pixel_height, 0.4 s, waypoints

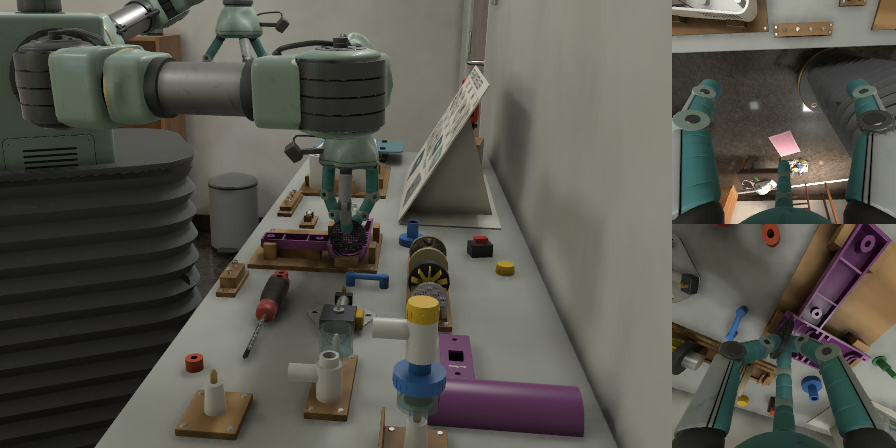R 21 321 1005, -1 100 -3, 13 3 99, 1, tips 0 -12 146, 6 3 145, -6 3 145. L -194 152 1406, 0 100 0, 37 0 -93, 142, tips 0 82 147, 71 -41 147, -71 -41 147. Base. Camera 396, 0 31 95, 100 -1 0

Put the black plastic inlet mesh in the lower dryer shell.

R347228065500500500501t501518490i490486491m508487492 L239082244500500500500 B500500500
